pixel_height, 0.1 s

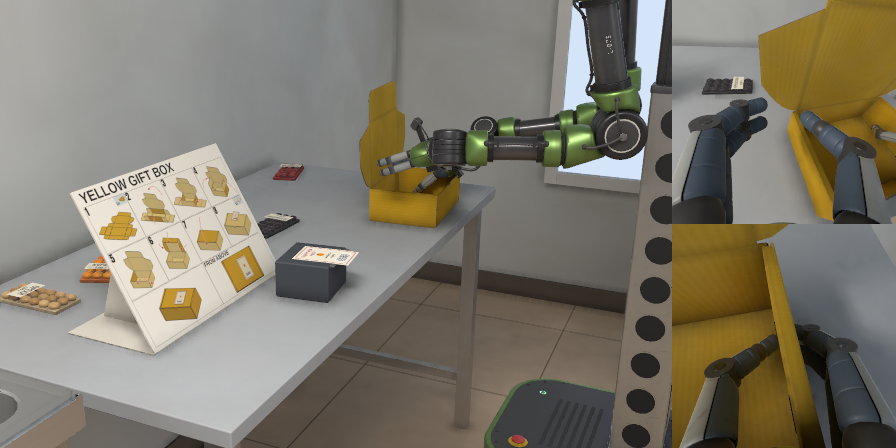R 230 607 2157, -61 69 39, 48 -7 87, 5, tips 0 -12 143, 12 9 146, -12 10 146. L 130 468 1875, -70 38 60, 64 -2 77, 36, tips 0 27 145, 12 -26 146, -12 -26 147. Base. Camera 632, 0 31 95, 100 0 0

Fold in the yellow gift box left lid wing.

R418188024500500502495t500506498i500493497m500491497 L375158178508511512500t500500500i500500500m500501500 B500500500
